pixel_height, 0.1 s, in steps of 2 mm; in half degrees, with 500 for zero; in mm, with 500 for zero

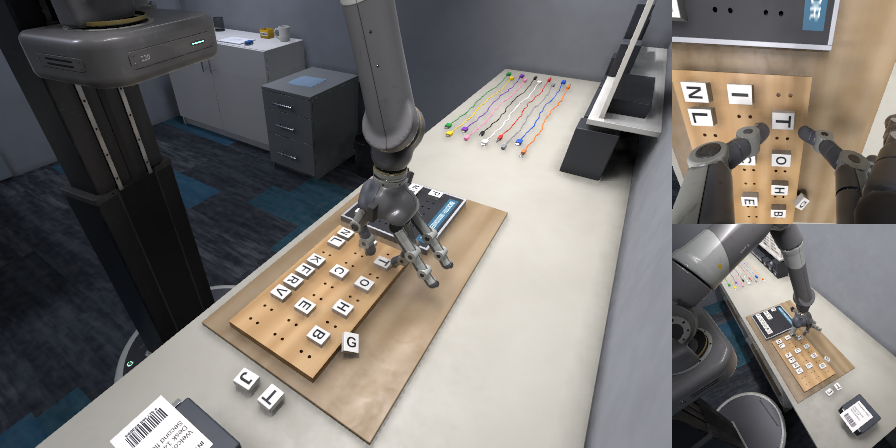R 90 525 589, 0 100 0, 81 0 -58, 38, tips 0 -32 176, 30 125 157, 0 29 178, -30 122 160. Camera 1373, -1 60 80, 100 2 0

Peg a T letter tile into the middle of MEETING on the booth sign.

R383252422t500500500i500500500m500500500r500504496
